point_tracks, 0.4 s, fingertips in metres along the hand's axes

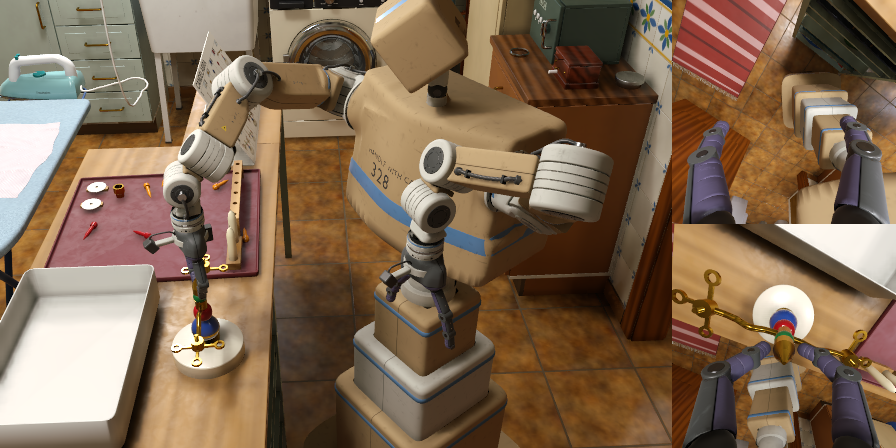R -270 120 1399, 1 81 59, -41 -53 74, 31, tips 0 -24 146, 0 24 146. L 145 162 1238, 1 81 58, -61 -46 65, 126, tips 0 75 146, 0 -74 147. Base. Camera 1894, -1 -81 -58
0: (189.7, 235.1, 1.328)
1: (201.0, 291.8, 1.380)
2: (194.1, 276.3, 1.417)
3 thumb: (0.000, -0.024, 0.146)
4 index: (0.000, 0.024, 0.146)
10: (422.7, 262.5, 1.168)
11: (390.7, 294.4, 1.285)
12: (448.6, 339.9, 1.191)
13 thumb: (0.000, 0.075, 0.146)
14 index: (0.000, -0.074, 0.147)
base: (0.000, 0.000, 0.000)

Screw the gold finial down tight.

0: (189.7, 235.3, 1.329)
1: (207.3, 286.3, 1.394)
2: (188.3, 282.1, 1.404)
3 thumb: (0.000, -0.019, 0.146)
4 index: (0.000, 0.020, 0.146)
10: (422.6, 262.6, 1.168)
11: (390.7, 294.5, 1.285)
12: (448.6, 340.0, 1.191)
